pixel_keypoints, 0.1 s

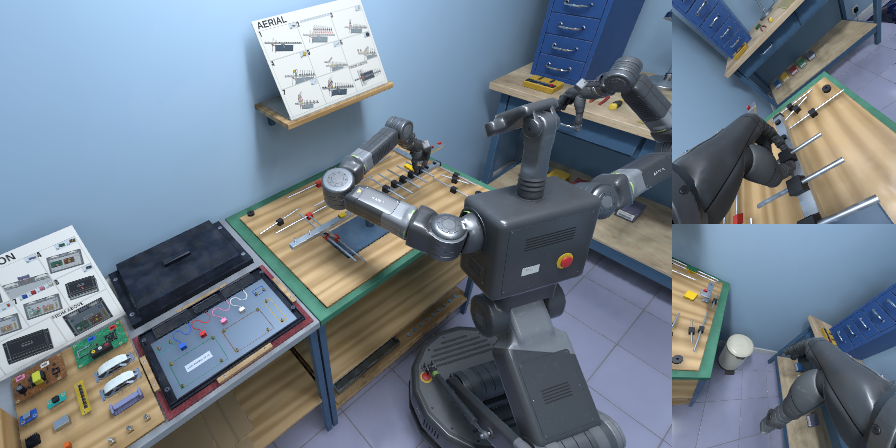R 752 -345 1259, 4 68 73, -19 -71 67, 96, tips 15 -12 123, 21 106 124, 4 106 125, -13 107 122, -28 104 102. L 303 -201 1403, 6 74 67, -78 46 -43, 5, tips 16 -33 124, 16 -61 125, 7 -45 63, -10 -43 56, -22 -42 51. Base. Camera 1739, -6 -75 -66

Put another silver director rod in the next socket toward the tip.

R743289500t500500500i500500500r500500500l500500500 L585372500t500501500m500500500r500500500l500500500
